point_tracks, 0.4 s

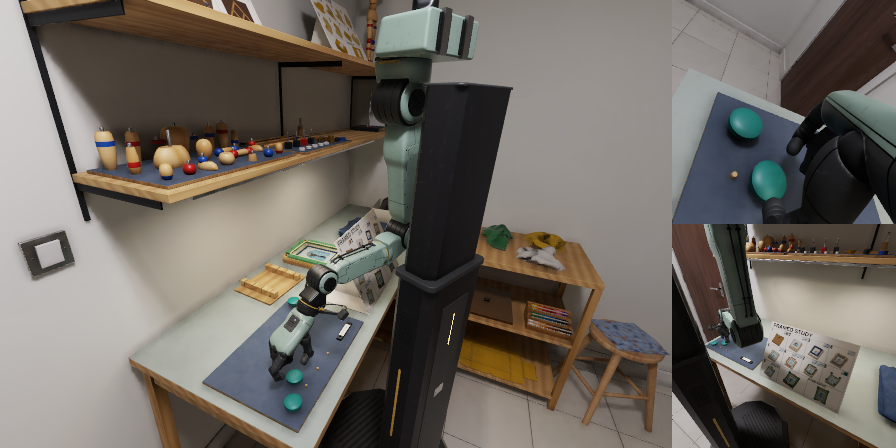R -119 401 853, -3 92 38, -72 25 -65, 35, tips 21 19 135, 20 93 137, 8 53 89, -13 49 79. Base. Camera 741, 3 -93 -38
0: (290.4, 334.4, 0.807)
1: (299.6, 363.4, 0.871)
2: (283.4, 374.5, 0.835)
3: (0.021, 0.019, 0.135)
4: (0.020, 0.093, 0.137)
5: (0.008, 0.053, 0.089)
6: (-0.013, 0.049, 0.079)
base: (0.000, 0.000, 0.000)

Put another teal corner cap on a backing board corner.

0: (291.6, 341.6, 0.815)
1: (299.2, 370.7, 0.876)
2: (286.1, 380.1, 0.846)
3: (0.022, 0.025, 0.129)
4: (0.022, 0.086, 0.130)
